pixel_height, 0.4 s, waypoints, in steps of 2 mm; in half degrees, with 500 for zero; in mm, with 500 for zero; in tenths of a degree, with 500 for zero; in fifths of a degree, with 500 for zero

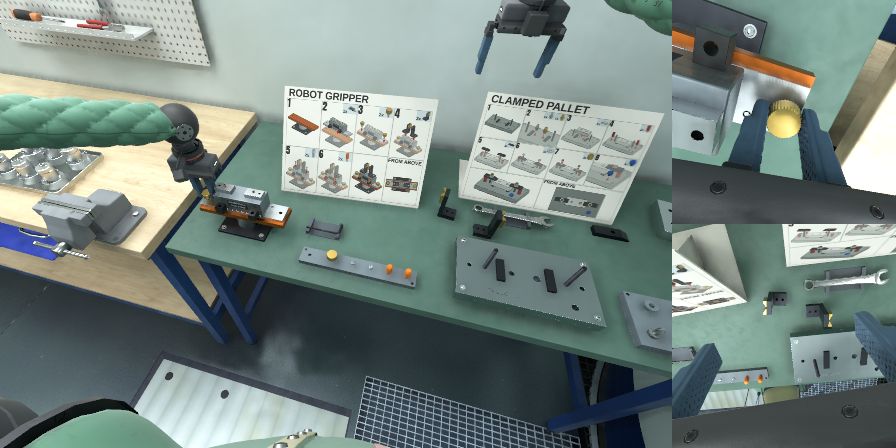R 368 300 685, 0 100 0, 99 0 -15, 110. L -348 596 613, 0 100 0, -98 0 18, 26. Base. Head 8 49. Camera 1548, 0 76 64, 100 0 0

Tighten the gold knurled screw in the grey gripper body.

R508068624500500500500 L206192476500501500512 B500500500 E500500
